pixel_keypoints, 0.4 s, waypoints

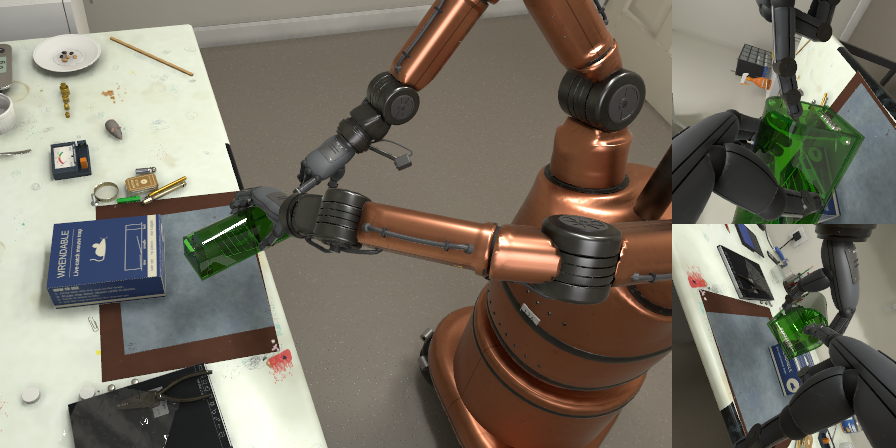R -43 -47 1127, -36 62 70, -71 31 -64, 75, tips 13 -11 103, 23 120 81, 4 34 54, -8 26 55. L -130 5 1046, -53 54 66, 47 83 -31, 51, tips 12 -7 105, 18 -70 105, 3 -70 105, -10 -71 102. Camera 961, 9 -66 -75

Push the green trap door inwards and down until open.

R483407499479467498440490501t500500500i499499503m500500500r500505495 L454438500426525502411481497t500469494i500515498m500508499r500505500
